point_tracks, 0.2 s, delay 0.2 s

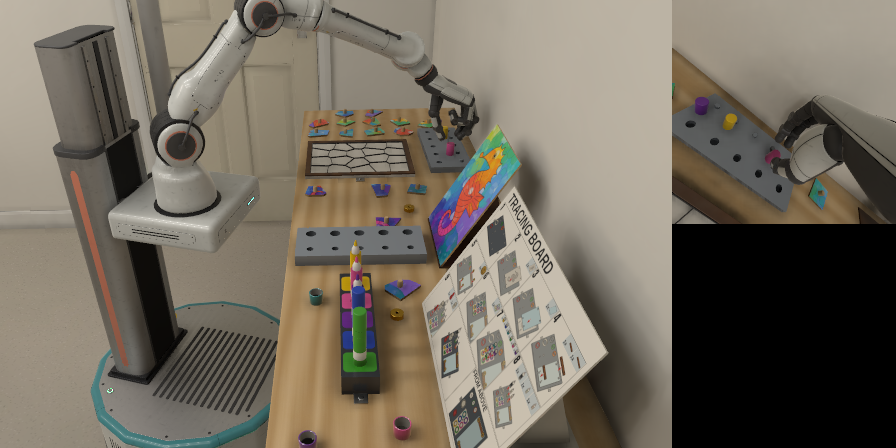R 333 -263 1739, 7 85 53, 99 -13 8, 29, tips 21 41 177, 34 91 178, 9 92 178, -14 58 93, -31 55 84. Base. Camera 766, -2 -86 -52
0: (451.2, 92.3, 1.676)
1: (441.5, 133.2, 1.737)
2: (458.0, 131.2, 1.741)
3: (0.021, 0.041, 0.177)
4: (0.034, 0.091, 0.178)
5: (0.009, 0.092, 0.178)
6: (-0.014, 0.058, 0.093)
7: (-0.031, 0.055, 0.084)
base: (0.000, 0.000, 0.000)

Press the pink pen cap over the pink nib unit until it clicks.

0: (451.3, 93.5, 1.675)
1: (441.6, 134.3, 1.737)
2: (458.2, 132.3, 1.741)
3: (0.022, 0.041, 0.176)
7: (-0.030, 0.055, 0.084)
